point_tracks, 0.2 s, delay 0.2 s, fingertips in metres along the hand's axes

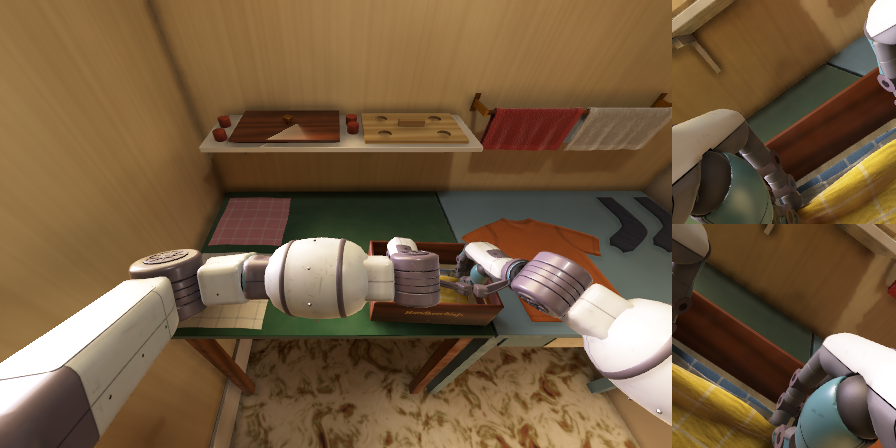R 340 142 680, 0 60 80, 2 -80 60, 0, tips 22 54 150, 30 70 153, 6 67 152. L 162 132 687, 0 60 80, -6 80 -60, 0, tips 22 -49 153, 33 -63 155, 6 -59 154. Base. Head 0 46. Camera 682, 0 -70 -72
0: (484.8, 253.6, 0.584)
1: (465.1, 280.3, 0.674)
2: (462.9, 273.3, 0.686)
3 thumb: (0.022, 0.054, 0.150)
4 index: (0.030, 0.070, 0.153)
5 middle: (0.006, 0.067, 0.152)
10: (405.9, 249.3, 0.591)
11: (396.2, 276.0, 0.681)
12: (395.6, 269.1, 0.693)
13 thumb: (0.022, -0.049, 0.153)
14 index: (0.033, -0.063, 0.155)
15 middle: (0.006, -0.059, 0.154)
base: (0.000, 0.000, 0.000)
head: (-0.002, 0.798)

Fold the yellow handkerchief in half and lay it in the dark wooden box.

0: (477.7, 253.4, 0.614)
1: (459.1, 277.6, 0.706)
2: (457.2, 270.9, 0.718)
3 thumb: (0.024, 0.069, 0.144)
4 index: (0.029, 0.057, 0.148)
5 middle: (0.006, 0.065, 0.150)
10: (401.7, 249.6, 0.621)
11: (393.0, 273.8, 0.714)
12: (392.6, 267.2, 0.725)
13 thumb: (0.025, -0.073, 0.143)
14 index: (0.029, -0.047, 0.147)
15 middle: (0.007, -0.052, 0.150)
